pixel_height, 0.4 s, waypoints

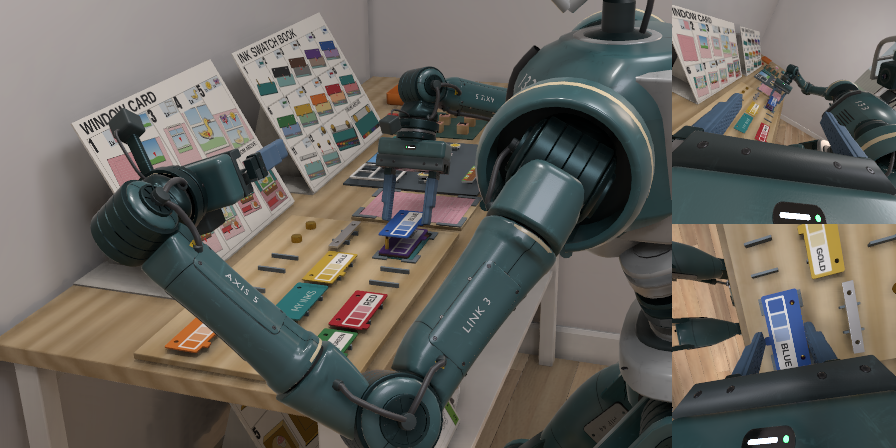R 87 588 1486, -16 90 -40, -93 0 37, 55. L -131 340 1027, 31 7 95, 90 -33 -27, 110. Base. Camera 652, -2 37 93, 100 5 0

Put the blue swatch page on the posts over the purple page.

R406218058500500500494 L229165311 B500500500
